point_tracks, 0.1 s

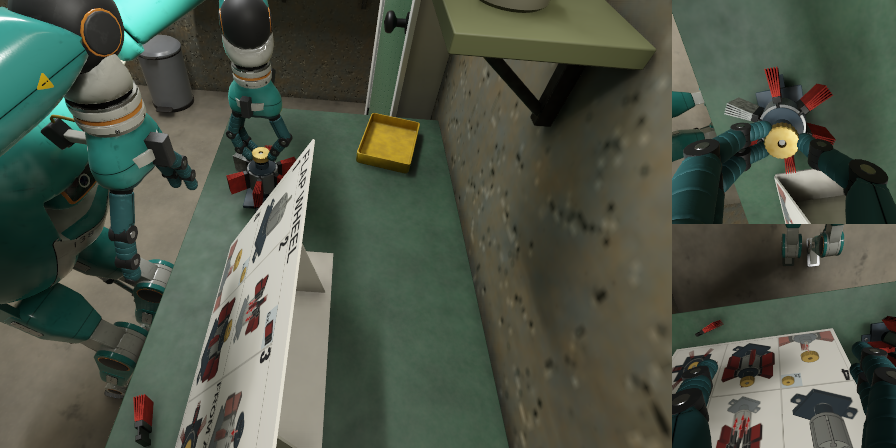R -218 -5 472, -6 64 77, 13 -76 64, 126, tips 0 -75 146, 12 74 147, -12 74 147. L -139 -136 719, -5 64 76, 96 24 -13, 23, tips 0 20 145, 12 -20 146, -12 -21 146. Base. Camera 591, 6 -64 -77
0: (123.2, 141.0, 0.380)
1: (130.3, 268.4, 0.425)
2: (181.3, 178.7, 0.519)
3: (0.000, -0.075, 0.146)
4: (0.012, 0.074, 0.147)
5: (-0.012, 0.074, 0.147)
10: (253.8, 93.3, 0.627)
11: (271.7, 153.3, 0.716)
12: (250.0, 148.4, 0.721)
13: (0.000, 0.020, 0.145)
14: (0.012, -0.020, 0.146)
15: (-0.012, -0.021, 0.146)
base: (0.000, 0.000, 0.000)

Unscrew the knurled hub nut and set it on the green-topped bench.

0: (122.7, 140.8, 0.380)
1: (129.9, 268.2, 0.425)
2: (181.0, 178.6, 0.519)
10: (252.7, 92.4, 0.626)
11: (267.2, 149.7, 0.720)
12: (251.9, 150.9, 0.716)
13: (0.000, -0.007, 0.132)
14: (0.012, 0.000, 0.138)
15: (-0.012, 0.000, 0.138)
